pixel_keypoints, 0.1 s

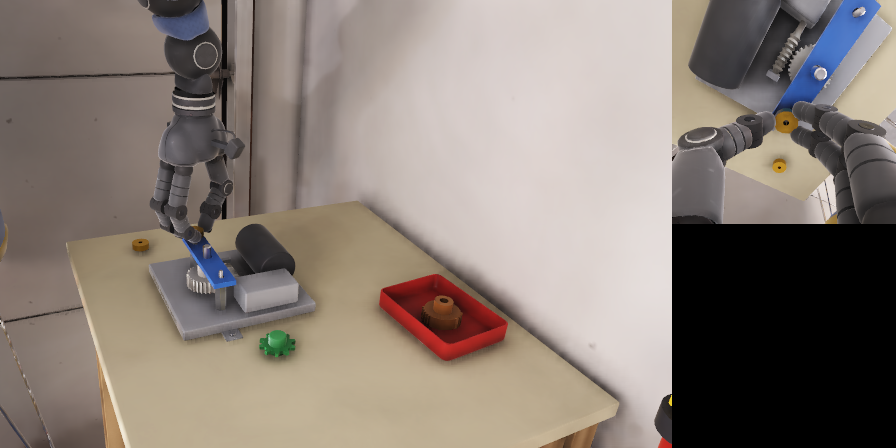R -216 1 960, -8 90 43, -55 32 -77, 17, tips 0 -21 176, 15 18 177, -15 19 178. Camera 1371, 8 -90 -43

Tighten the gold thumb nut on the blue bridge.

R359389498367497490353501508t500513494i500491496m500490496
